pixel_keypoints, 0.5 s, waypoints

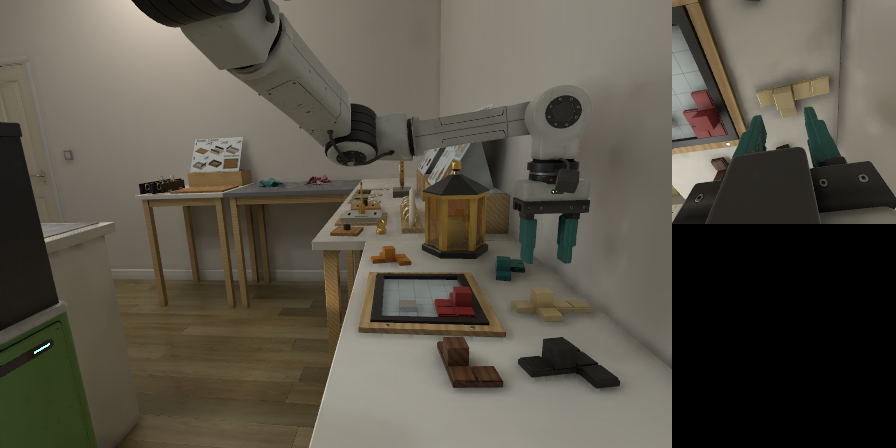R 345 50 596, 5 97 22, 99 -2 -14, 47. Base. Camera 296, -5 -97 -22

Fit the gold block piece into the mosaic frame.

R709501531683604526724603531 B500500500
